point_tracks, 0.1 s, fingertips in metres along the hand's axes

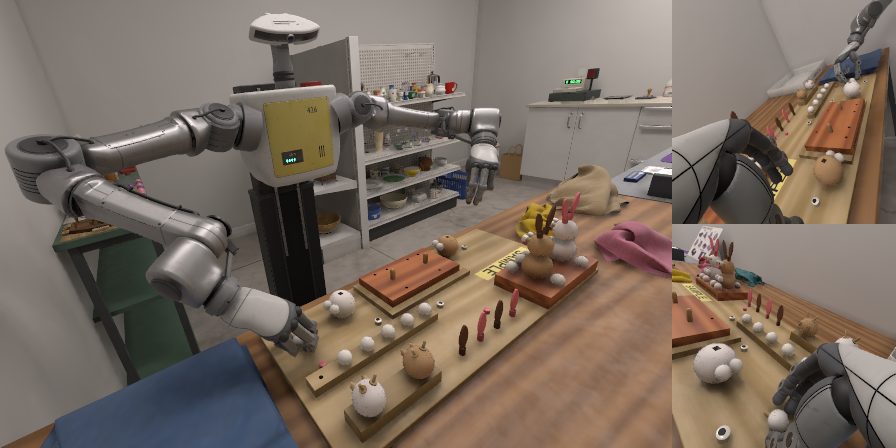R -69 207 573, 31 70 65, 88 4 -47, 28, tips 15 29 134, 26 72 135, 7 72 136, -11 43 71. L 363 -72 853, -12 96 25, 19 -22 96, 44, tips 14 -21 134, 26 -81 135, 7 -81 135, -11 -43 72. Base. Camera 441, -9 -91 -39
0: (266.7, 301.6, 0.495)
1: (286.0, 334.5, 0.584)
2: (307.7, 339.9, 0.561)
3 thumb: (0.015, 0.029, 0.134)
4 index: (0.026, 0.072, 0.135)
5 middle: (0.007, 0.072, 0.136)
6 ring: (-0.011, 0.043, 0.071)
10: (480.2, 150.9, 0.823)
11: (467.0, 194.5, 0.883)
12: (472.2, 197.9, 0.822)
13 thumb: (0.014, -0.021, 0.134)
14 index: (0.026, -0.081, 0.135)
15 middle: (0.007, -0.081, 0.135)
16 ring: (-0.011, -0.043, 0.072)
base: (0.000, 0.000, 0.000)

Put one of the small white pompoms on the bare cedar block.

0: (267.4, 303.1, 0.498)
1: (288.7, 335.9, 0.584)
2: (306.2, 340.3, 0.566)
3 thumb: (0.016, 0.032, 0.134)
4 index: (0.025, 0.067, 0.135)
5 middle: (0.007, 0.066, 0.136)
6 ring: (-0.011, 0.043, 0.070)
10: (480.1, 150.9, 0.823)
11: (466.9, 194.5, 0.883)
12: (472.2, 197.9, 0.822)
16 ring: (-0.011, -0.044, 0.071)
